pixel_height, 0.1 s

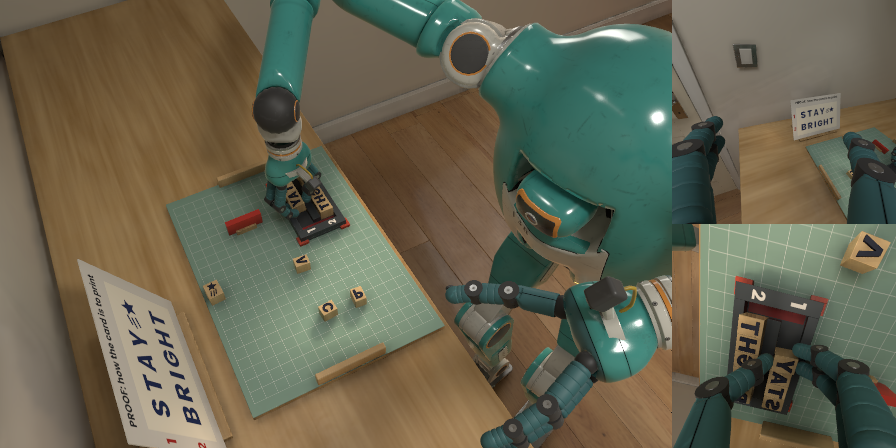R -116 860 734, 4 100 4, -74 6 -67, 21, tips 0 -20 146, 12 17 146, -12 20 147. L 105 522 245, -93 35 -10, -10 0 99, 126, tips 0 75 145, 12 -74 147, -12 -74 147. Base. Camera 904, -4 78 62, 100 5 0

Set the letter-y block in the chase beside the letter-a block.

R296200048500500500507t500497500i500506500m500504500 L478361382
